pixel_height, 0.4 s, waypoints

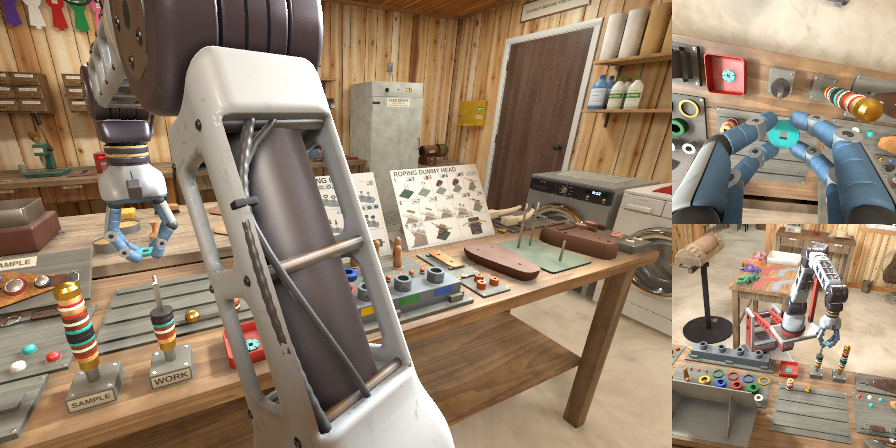R -333 225 519, -2 100 -1, -83 -2 -56, 12, tips 19 -14 146, 18 14 146, -18 14 146, -18 -14 146. Base. Camera 468, 0 33 95, 100 0 0

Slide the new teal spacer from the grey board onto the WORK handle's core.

R151263227499496499488t500506498i500491496m500492497r500510496 B500500500
